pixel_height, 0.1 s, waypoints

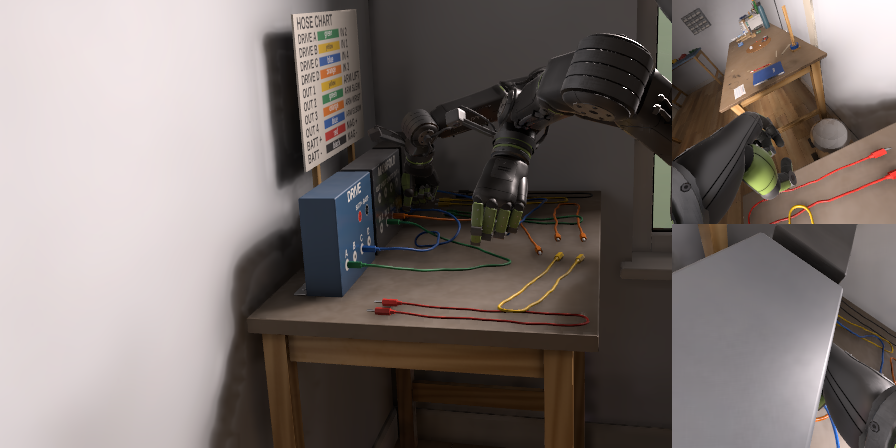R 130 463 1789, -22 97 -13, 27 19 95, 0, tips 17 35 106, 19 57 108, 7 45 63, -10 43 56, -22 42 50. L 192 366 1201, -23 97 7, 31 0 95, 9, tips 18 -30 107, 18 -64 108, 7 -43 74, -10 -40 66, -21 -39 59. Base. Camera 504, -2 26 97, 100 7 0

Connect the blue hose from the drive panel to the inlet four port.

R406213041500499499501t502513492i503487492m500500500r500500500l500500500 L476243137501501499501t499501499i500499499m500499499r500500500l501500500 B500500500
